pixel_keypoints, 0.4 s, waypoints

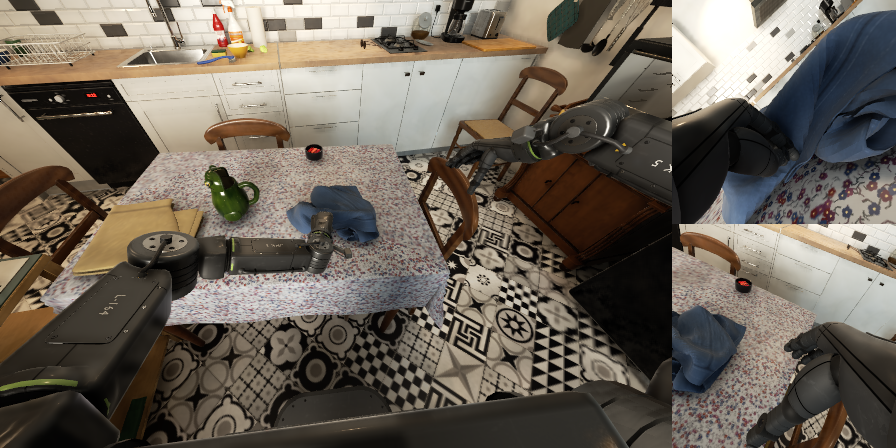R 284 -110 511, -39 63 67, -11 -75 65, 81, tips 13 -10 103, 18 89 104, 3 90 105, -11 90 102, -24 88 86. L -25 5 732, 3 15 99, -4 99 -14, 0, tips 12 -47 99, 18 -40 104, 3 -44 105, -12 -48 103, -26 -49 93. Base. Head -6 49. Camera 533, 0 -66 -75

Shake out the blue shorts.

R670355500t500500500i500500500r500500500 L490480491491517473492485499t501539505i499468501m500467499r501479499l503477499 B500500500 E501500
